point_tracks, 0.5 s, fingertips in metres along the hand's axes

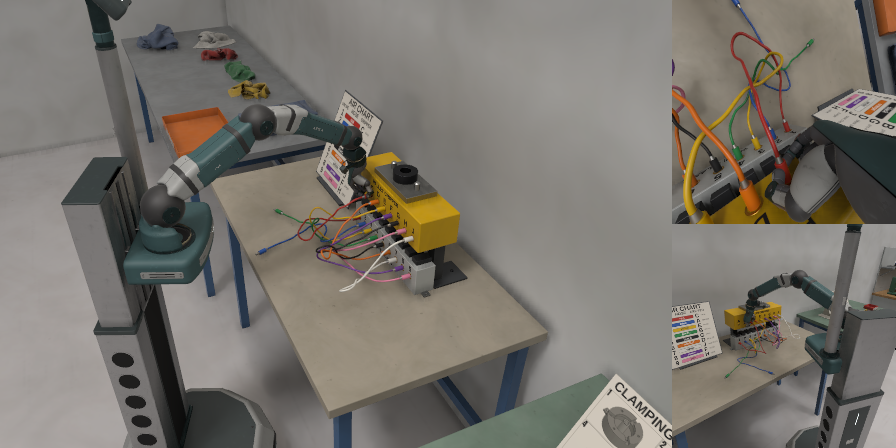R 115 -88 1997, 61 77 17, -41 12 90, 2, tips 22 34 106, 19 57 108, 6 46 62. Base. Camera 2060, -1 -83 -56
0: (347.5, 168.8, 1.976)
1: (370.5, 196.3, 1.987)
2: (367.5, 197.4, 2.007)
3 thumb: (0.022, 0.034, 0.106)
4 index: (0.019, 0.057, 0.108)
5 middle: (0.006, 0.046, 0.062)
base: (0.000, 0.000, 0.000)

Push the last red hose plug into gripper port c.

0: (349.4, 167.9, 1.977)
1: (372.4, 195.4, 1.989)
2: (369.7, 196.3, 2.007)
3 thumb: (0.021, 0.055, 0.094)
4 index: (0.023, 0.037, 0.093)
